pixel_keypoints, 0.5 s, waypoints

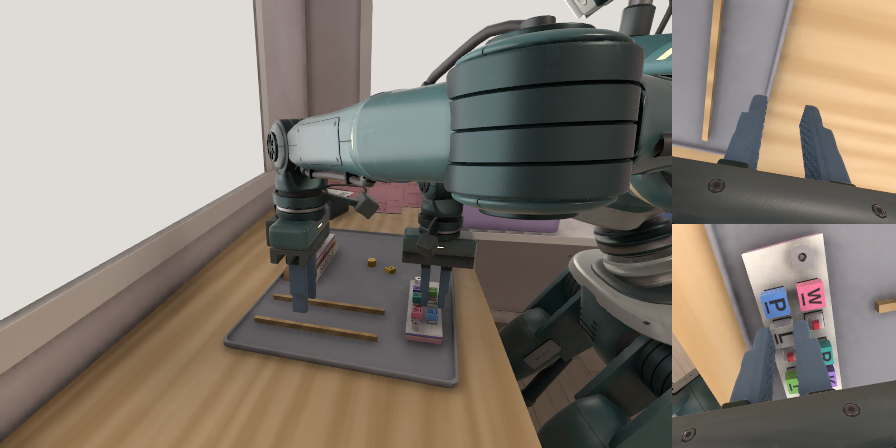R 167 129 645, 1 94 34, -97 -7 22, 17. L -44 101 523, 1 94 33, -23 32 -92, 28. Base. Camera 390, 0 -94 -33

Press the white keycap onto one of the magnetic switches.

R600521507601619508589616502 L465484499462619500473594500 B500500500
